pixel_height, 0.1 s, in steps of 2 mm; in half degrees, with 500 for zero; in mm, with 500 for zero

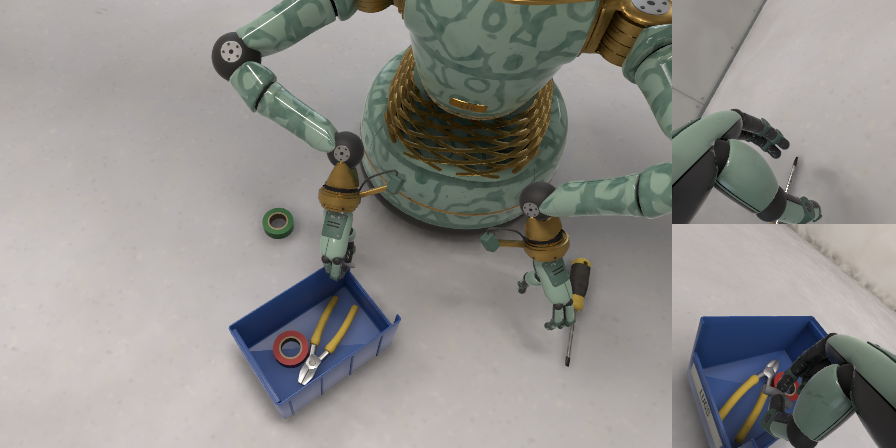R 21 799 390, 17 98 -12, -41 -4 -91, 1, tips 15 27 90, 16 43 91, 5 37 56. L 336 824 336, -1 100 0, -52 0 86, 57, tips 13 -4 104, 18 -74 105, 3 -73 105. Camera 944, 1 86 51, 100 -1 0

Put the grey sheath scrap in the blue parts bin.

R352295072499518501499t501505498i501496499m500500500 L536305060500500500499t500500500i500500500m500500500
